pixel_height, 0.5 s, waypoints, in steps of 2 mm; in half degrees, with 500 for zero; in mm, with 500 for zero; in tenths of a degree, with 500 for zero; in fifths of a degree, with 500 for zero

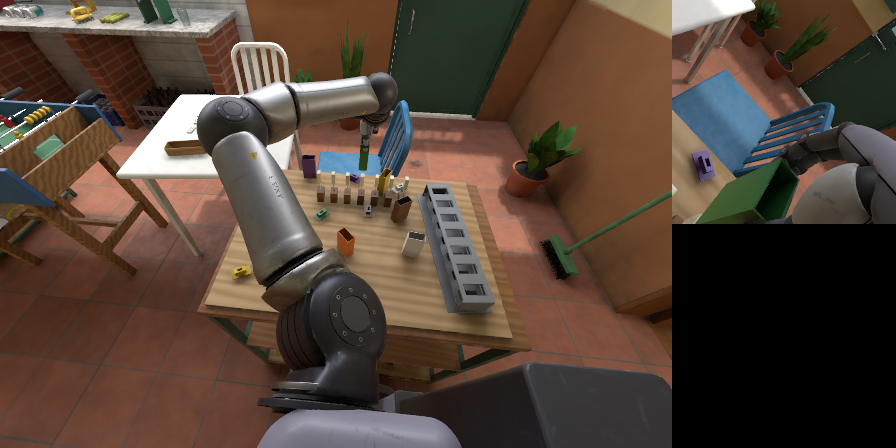R 81 403 597, 0 100 1, 11 -1 99, 39, tips 13 12 104, 20 64 105, 6 64 105, -8 35 48. Base. Head -85 52. Camera 1419, 0 79 61, 100 0 0

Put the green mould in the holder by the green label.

R393160503499551499485t501515497i499493499m500493498r500501499
